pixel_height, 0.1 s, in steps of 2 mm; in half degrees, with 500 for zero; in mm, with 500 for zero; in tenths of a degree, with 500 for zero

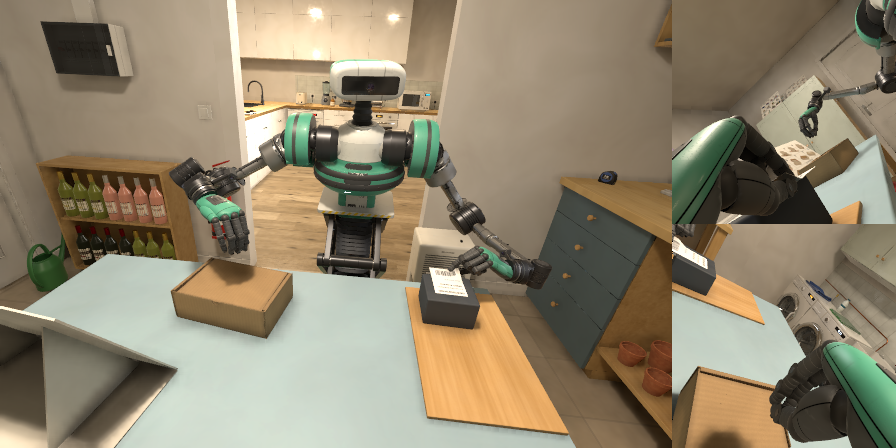R -212 369 638, 27 94 -21, 74 -34 -59, 0, tips 15 43 124, 21 53 125, 5 50 125, -13 51 121, -27 53 109. L 336 453 695, -88 47 -4, 47 88 3, 0, tips 15 -44 124, 16 -53 125, 6 -44 68, -10 -40 61, -21 -40 55. Base. Camera 1341, 2 43 90, 100 -4 0

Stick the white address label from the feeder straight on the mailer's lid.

R239245486t500503499i500498499m499499500r500500500l500500500 L454269444500500500501t503481492i504520490m500500498r500500498l500500498 B500500500
